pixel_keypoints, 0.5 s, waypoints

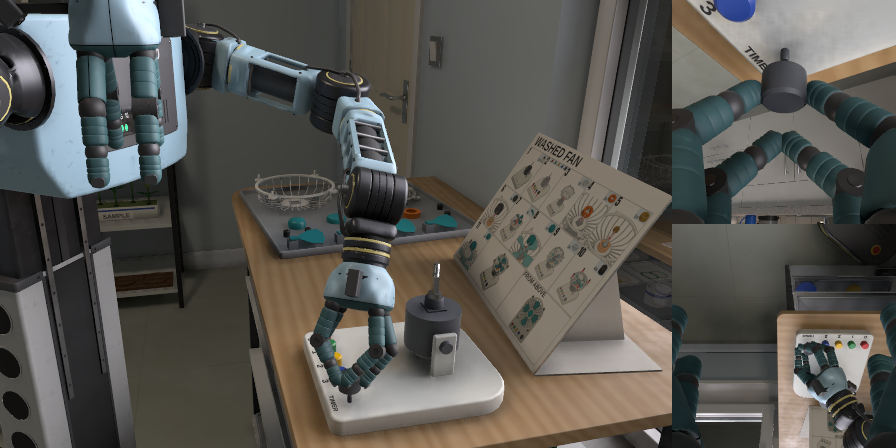R -175 -64 493, -1 94 35, -25 -34 91, 112, tips 19 -66 131, 19 66 131, -19 66 131, -19 -66 131. L 13 181 694, -16 98 -15, 95 12 -27, 22, tips 19 19 130, 19 -19 131, -19 -7 130, -19 4 130. Base. Camera 483, 1 -94 -34

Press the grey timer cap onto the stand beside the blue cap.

R278163500289417500300365500i500500500 L527585509522736510500729504t500490496i500517494m500514493r500487493 B500500500
